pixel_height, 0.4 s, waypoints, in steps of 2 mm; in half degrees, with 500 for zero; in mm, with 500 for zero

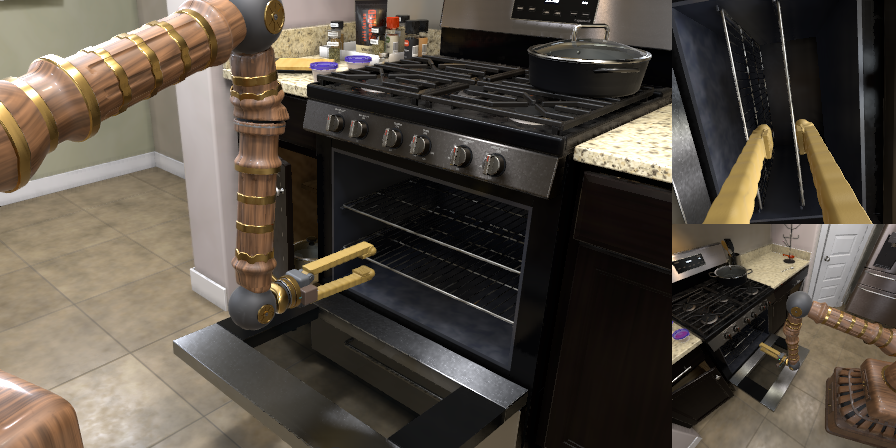R 65 674 1292, 73 4 68, 3 -100 3, 36. Camera 1196, 0 41 91, 100 0 0

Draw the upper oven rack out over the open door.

R413238269499497501500
